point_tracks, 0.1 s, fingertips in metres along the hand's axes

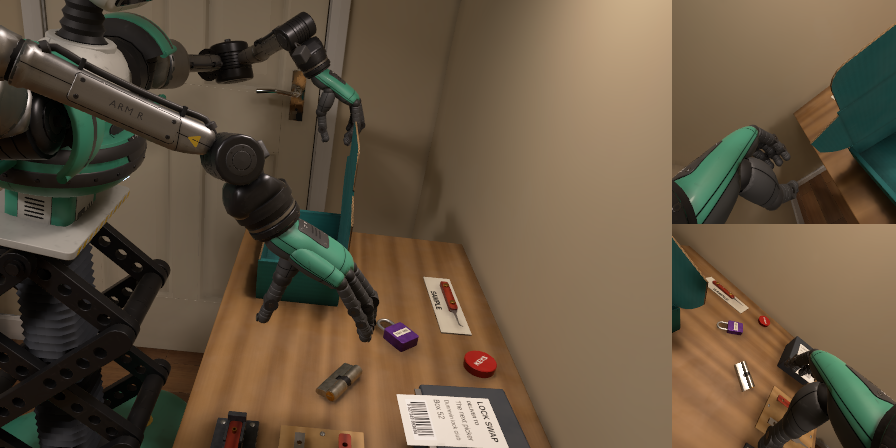R -27 111 657, -13 90 42, 99 9 11, 96, tips 15 -12 123, 21 106 124, 4 106 125, -13 107 122, -28 104 102. L 2 -180 1141, -13 89 43, -99 -11 -6, 30, tips 15 -25 125, 21 -69 125, 4 -69 125, -12 -70 122, -27 -72 110. Base. Camera 532, 12 -89 -43
0: (324.5, 226.2, 0.606)
1: (263.9, 312.8, 0.651)
2: (360.5, 319.5, 0.663)
3 thumb: (0.015, -0.012, 0.123)
4 index: (0.021, 0.106, 0.124)
5 middle: (0.004, 0.106, 0.125)
6 ring: (-0.013, 0.107, 0.122)
7 little: (-0.028, 0.104, 0.102)
10: (343.4, 77.8, 1.089)
11: (323.9, 134.6, 1.139)
12: (347.6, 137.5, 1.142)
13 thumb: (0.015, -0.025, 0.125)
14 index: (0.021, -0.069, 0.125)
15 middle: (0.004, -0.069, 0.125)
16 ring: (-0.012, -0.070, 0.122)
17 little: (-0.027, -0.072, 0.110)
base: (0.000, 0.000, 0.000)

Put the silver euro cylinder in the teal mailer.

0: (327.7, 231.3, 0.604)
1: (266.0, 320.2, 0.643)
2: (362.4, 322.8, 0.664)
10: (343.5, 77.6, 1.089)
11: (324.1, 134.5, 1.139)
12: (347.7, 137.3, 1.142)
16 ring: (-0.012, -0.069, 0.122)
